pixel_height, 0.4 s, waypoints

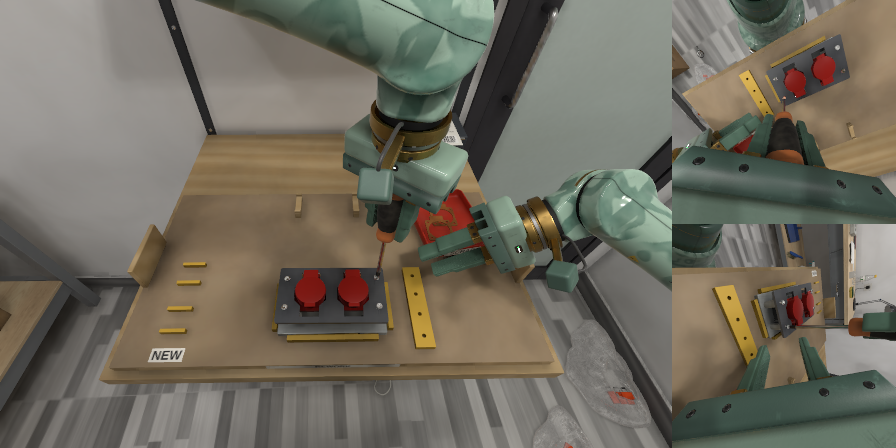R 144 380 250, -82 57 -1, -57 -82 -2, 42. L 65 291 247, 0 100 1, -79 0 61, 31. Base. Head 0 50. Camera 499, 0 77 64, 100 0 0

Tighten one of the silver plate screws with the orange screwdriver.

R433259119 L387223207500390500469 B500499500
